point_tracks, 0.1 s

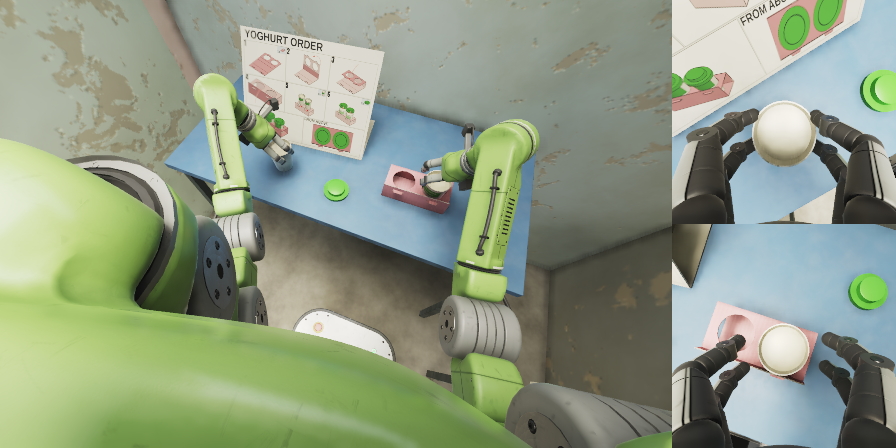R 287 -126 683, 1 1 100, 100 3 -1, 85, tips 18 -50 146, 18 50 146, -18 50 147, -18 -50 146. L -170 -227 770, 33 16 93, 62 70 -34, 54, tips 19 35 146, 18 -35 146, -18 -35 146, -18 36 147. Base. Camera 674, 0 -44 -90
0: (465.2, 164.8, 0.563)
1: (423.0, 175.1, 0.683)
2: (462.5, 176.1, 0.682)
3: (0.018, -0.050, 0.146)
4: (0.018, 0.050, 0.146)
5: (-0.018, 0.050, 0.147)
6: (-0.018, -0.050, 0.146)
10: (253.5, 126.9, 0.659)
11: (285.3, 154.8, 0.758)
12: (271.9, 140.0, 0.783)
13: (0.019, 0.035, 0.146)
14: (0.018, -0.035, 0.146)
15: (-0.018, -0.035, 0.146)
16: (-0.018, 0.036, 0.147)
base: (0.000, 0.000, 0.000)

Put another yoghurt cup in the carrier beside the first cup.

0: (480.3, 153.5, 0.539)
1: (434.8, 164.9, 0.661)
2: (476.0, 167.5, 0.658)
3: (0.018, -0.051, 0.146)
4: (0.018, 0.051, 0.146)
5: (-0.018, 0.051, 0.146)
6: (-0.018, -0.051, 0.146)
10: (250.4, 118.1, 0.633)
11: (282.3, 146.5, 0.735)
12: (271.3, 134.5, 0.755)
13: (0.019, 0.024, 0.144)
14: (0.018, -0.019, 0.143)
15: (-0.018, -0.018, 0.143)
16: (-0.018, 0.017, 0.142)
